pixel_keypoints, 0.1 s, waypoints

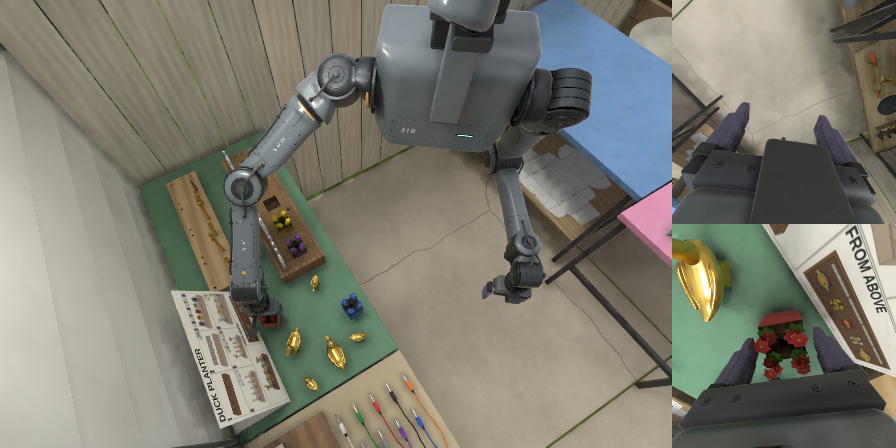R -228 308 1283, 6 46 89, -100 6 4, 78. L 535 234 1219, 6 46 88, -98 -13 13, 94. Base. Camera 2117, -6 -46 -89

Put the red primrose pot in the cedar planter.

R424621509442634509424635507 L676589500 B500500500
